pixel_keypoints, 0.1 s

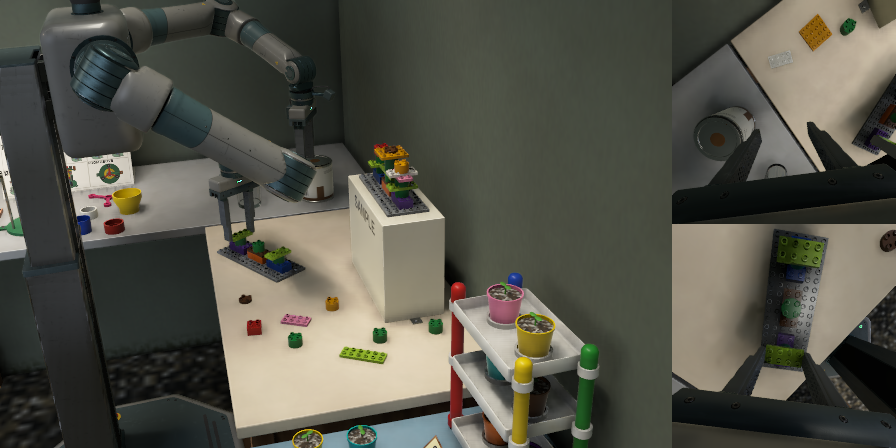R -259 21 2062, 5 91 41, -72 31 -61, 63. L -86 -188 2224, 5 91 41, -22 41 -89, 80. Base. Camera 911, -5 -91 -41

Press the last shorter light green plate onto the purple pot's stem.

R400454502414510501393523504 L467342500 B500500500
